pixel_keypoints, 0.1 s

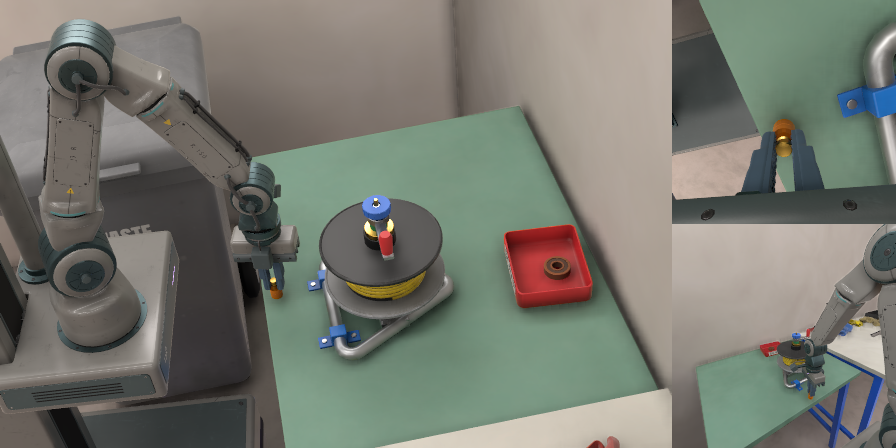R -112 104 1893, 12 73 68, 99 -1 -16, 13. Camera 1379, -12 -73 -68

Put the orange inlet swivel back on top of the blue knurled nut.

R427512500432583499442583500
